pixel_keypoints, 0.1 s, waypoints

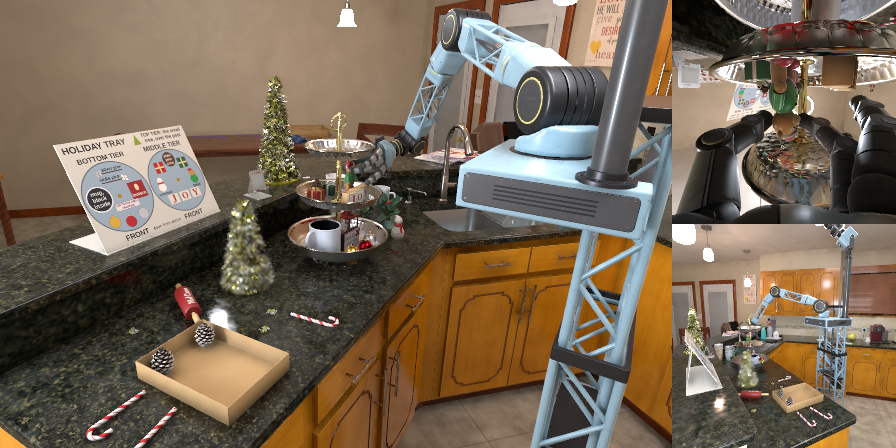R 58 -197 1594, -82 43 -37, 51 27 -81, 31, tips 0 -27 176, 30 95 176, 0 27 178, -30 94 177. Base. Camera 681, 1 -94 -35

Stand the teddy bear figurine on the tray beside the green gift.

R542397500513414497518417504t500509497i500500500m500483495r500500500 B500500500
